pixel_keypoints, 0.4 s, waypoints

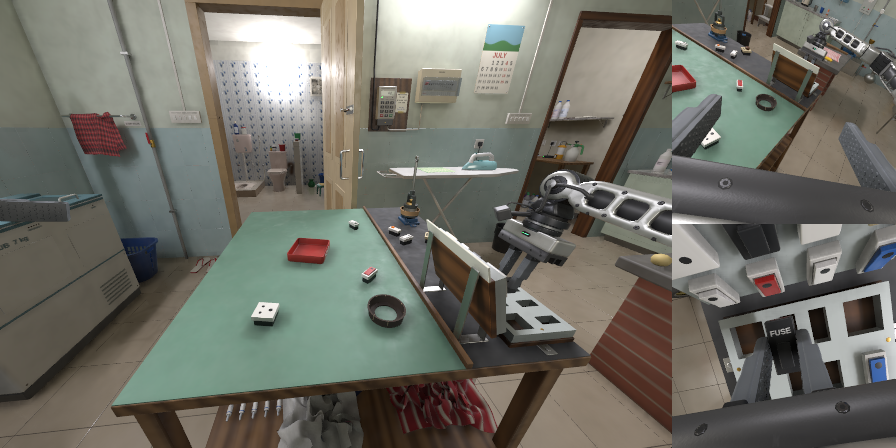R 379 120 495, -27 90 35, -9 -39 92, 24. L -267 1 187, 83 0 55, 54 24 -81, 110. Base. Camera 408, 0 -92 -39

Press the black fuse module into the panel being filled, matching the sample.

R696517521670591542662583497 L054502500
